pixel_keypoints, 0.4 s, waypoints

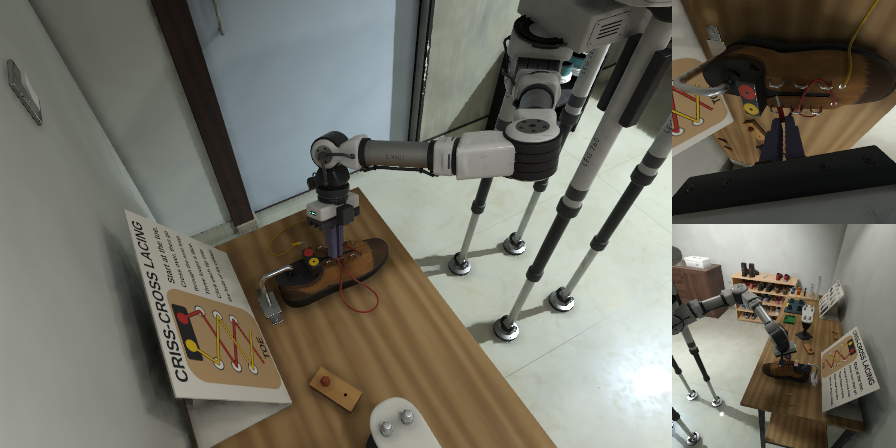R -2 58 989, 4 91 42, 71 -32 63, 6. Camera 1734, -6 -62 -78

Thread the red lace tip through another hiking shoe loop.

R493463508492540513498536508
